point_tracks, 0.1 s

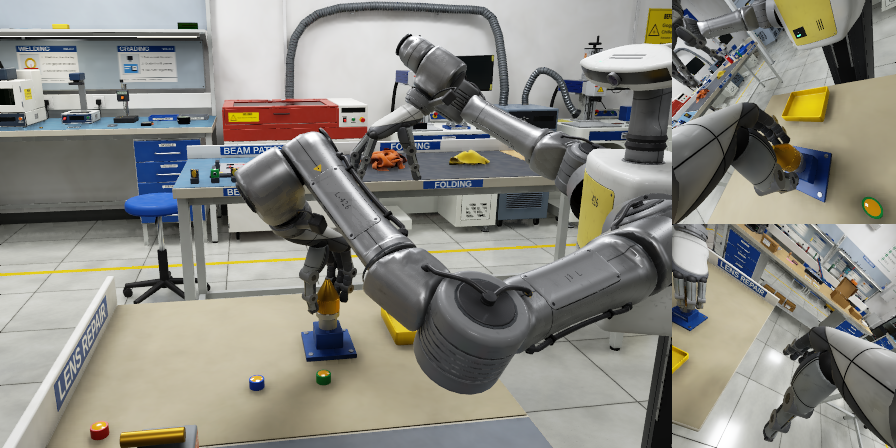R 106 -99 1202, 0 96 27, -100 2 -5, 104, tips 9 -10 133, 25 112 135, 7 113 135, -11 113 131. L -13 119 937, 0 96 28, -62 22 -75, 47, tips 13 -19 134, 25 -82 136, 6 -82 135, -11 -83 131. Camera 1282, 0 -96 -28
0: (388.1, 115.3, 1.169)
1: (416.7, 174.1, 1.205)
2: (356.7, 174.9, 1.199)
3: (0.009, -0.010, 0.133)
4: (0.025, 0.112, 0.135)
5: (0.007, 0.113, 0.135)
6: (-0.011, 0.113, 0.131)
10: (326.2, 225.6, 0.903)
11: (313.1, 304.3, 0.912)
12: (339.4, 291.1, 0.962)
13: (0.013, -0.019, 0.134)
14: (0.025, -0.082, 0.136)
15: (0.006, -0.082, 0.135)
16: (-0.011, -0.083, 0.131)

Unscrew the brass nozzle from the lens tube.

0: (388.6, 114.7, 1.169)
1: (417.2, 173.5, 1.205)
2: (357.2, 174.3, 1.198)
10: (327.0, 224.8, 0.904)
11: (313.9, 303.5, 0.912)
12: (340.2, 290.4, 0.963)
15: (0.006, -0.083, 0.135)
